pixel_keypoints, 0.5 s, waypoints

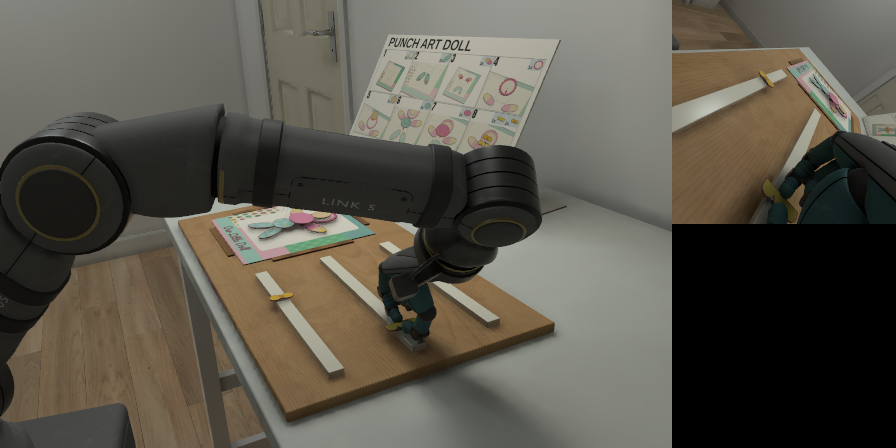R 71 110 621, 3 90 44, -44 -38 82, 1, tips 15 29 89, 15 49 91, 5 37 56. Camera 1129, -7 -93 -36

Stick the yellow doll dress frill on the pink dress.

R563472502569637496560626491t500503500i501497499m500501500
